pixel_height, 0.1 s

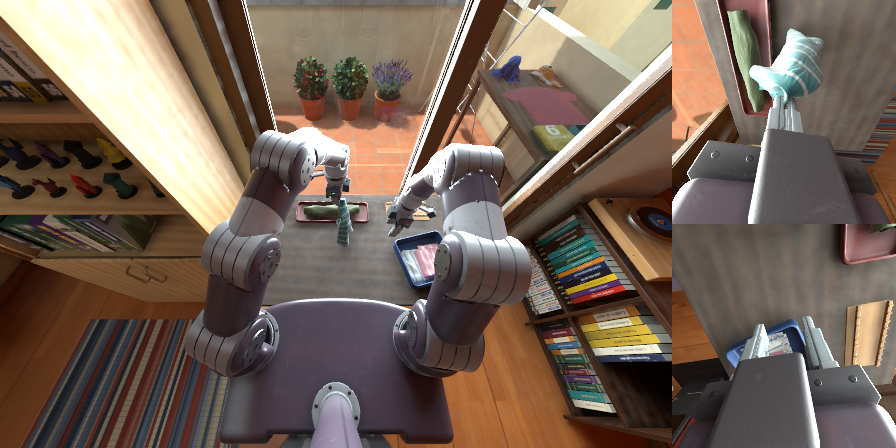R 208 714 439, -15 99 0, 0 0 100, 46. L 0 643 515, 0 100 9, -20 8 -98, 3. Base. Head 0 57. Camera 891, 0 84 54, 100 0 0

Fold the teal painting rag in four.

R390226174500500498500 L335203236498500500501 B500500500 E499500
